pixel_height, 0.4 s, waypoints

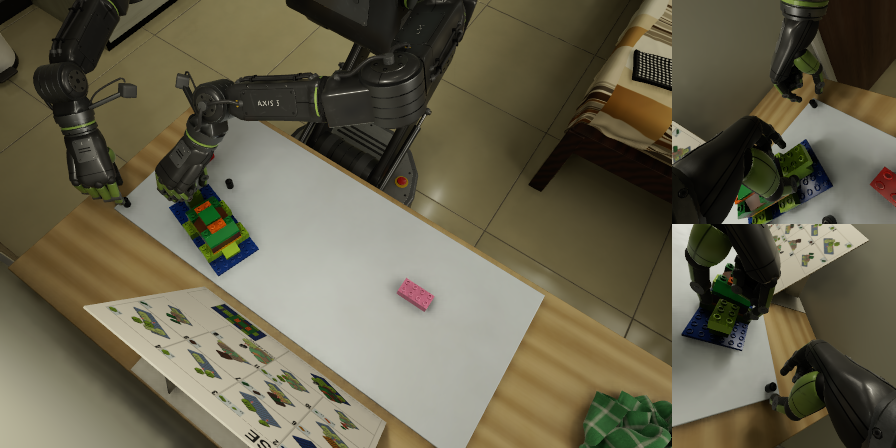R -410 816 493, 0 100 0, 29 0 -96, 19, tips 15 23 124, 15 70 126, 6 44 74, -10 40 66, -22 39 59. L -267 797 487, 1 100 0, 80 0 61, 29, tips 15 -16 124, 15 -76 125, 7 -44 68, -10 -40 61, -22 -40 54. Base. Camera 877, 3 89 46, 100 -3 0

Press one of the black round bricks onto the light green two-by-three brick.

R118189061500500500499t500500500i500500500m499500500r500500500l500500500 L184183098500500500497t500498501i500501500m499501506r500500504l500501505 B500500500
